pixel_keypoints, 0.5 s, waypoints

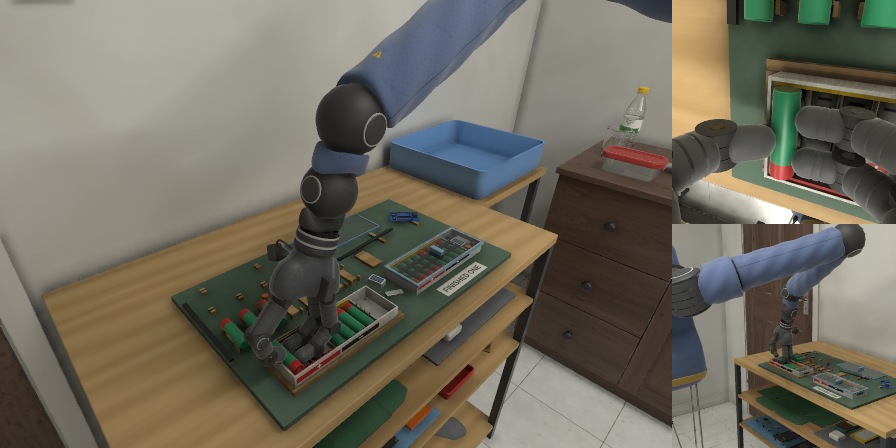R -75 200 619, -25 93 26, 69 -2 73, 11, tips 0 -17 158, 15 16 160, -15 16 160. Base. Camera 520, 1 -87 -50

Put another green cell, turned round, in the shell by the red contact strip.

R468590499440701496458692501t500497500i500502500m500502500 B500500500
